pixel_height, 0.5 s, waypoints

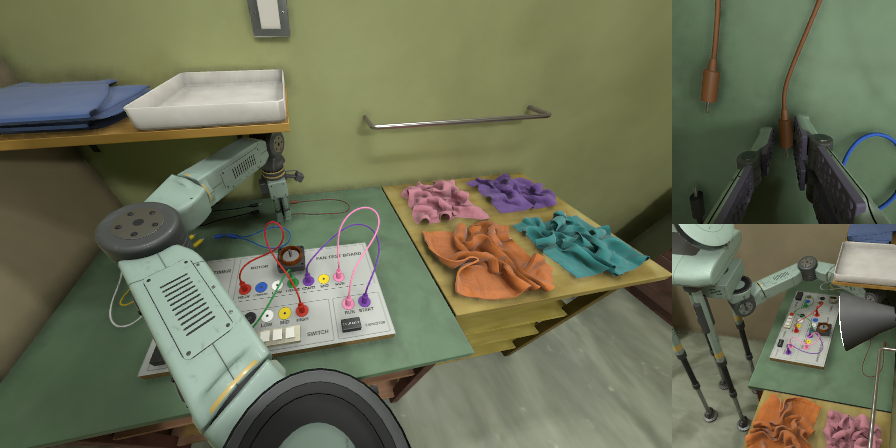R -179 492 574, 1 100 0, 36 0 -93, 20. Base. Camera 513, 0 69 73, 100 0 0

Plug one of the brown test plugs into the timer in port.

R287211020 B500500500
